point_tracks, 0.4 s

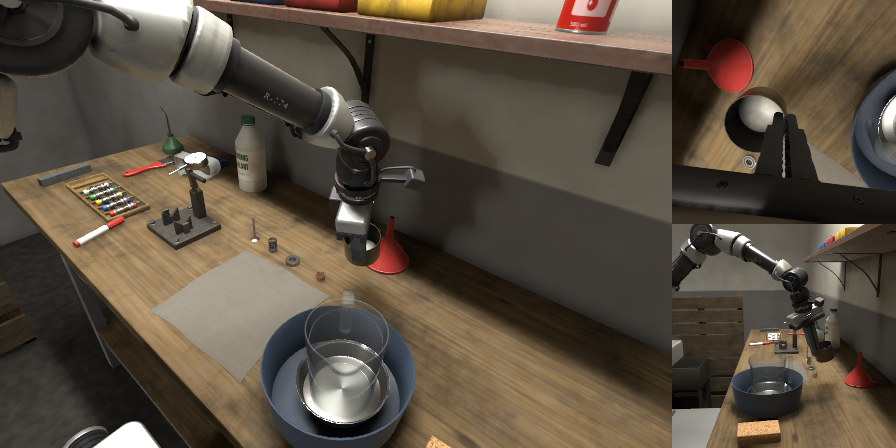R 44 56 710, 5 64 77, -22 76 -62, 4. Camera 573, 5 -84 -54
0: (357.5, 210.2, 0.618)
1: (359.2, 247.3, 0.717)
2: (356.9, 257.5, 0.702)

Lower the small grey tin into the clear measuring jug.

0: (351.2, 190.4, 0.516)
1: (352.0, 246.2, 0.604)
2: (348.4, 254.8, 0.590)
